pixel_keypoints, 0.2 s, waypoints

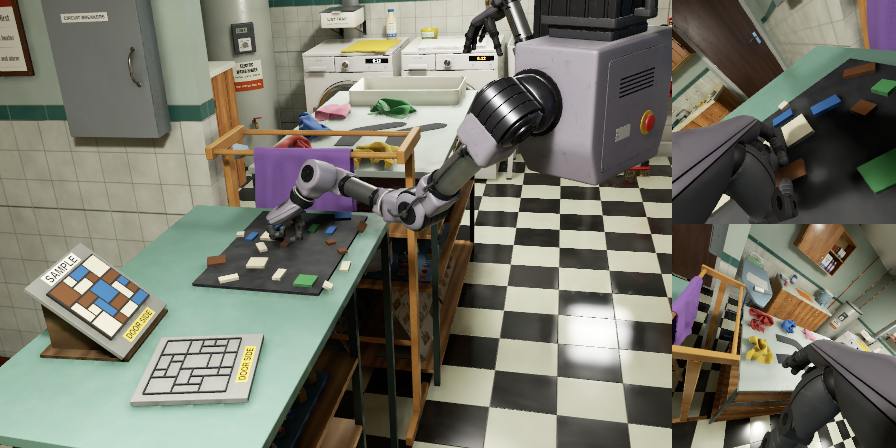R 431 -508 2100, 7 92 39, -65 -26 72, 96, tips 15 -12 123, 26 105 124, 5 106 125, -16 106 122, -40 102 103. L -133 50 1884, 6 92 39, 98 3 -22, 8, tips 15 -28 109, 22 -59 110, 5 -43 70, -11 -40 62, -27 -38 56. Base. Camera 783, -7 -92 -39

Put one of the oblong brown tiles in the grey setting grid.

R646177500 L445461498452524499445524498t501492497i499507496m500500497r500500497l500500498 B500500500
